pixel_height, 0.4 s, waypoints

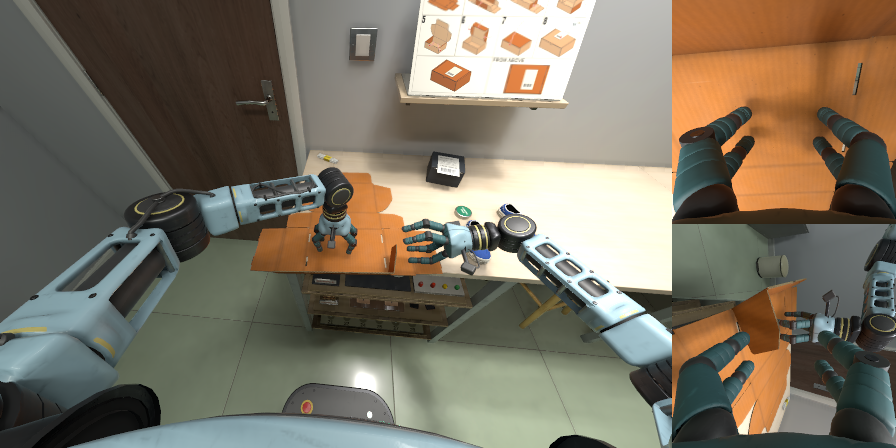R 190 472 328, -93 35 10, -35 -94 3, 70, tips 18 -43 131, 19 43 131, -19 43 131, -19 -43 131. L -3 546 383, 0 100 1, -99 0 10, 68, tips 19 42 131, 19 -42 131, -19 -42 131, -19 42 131. Base. Camera 574, 0 76 65, 100 0 0

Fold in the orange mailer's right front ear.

R421220102498500484499t500500500i500500500m500500500r500501500 L338262012499499500502t500501500i500498500m500499500r500501500 B500500500
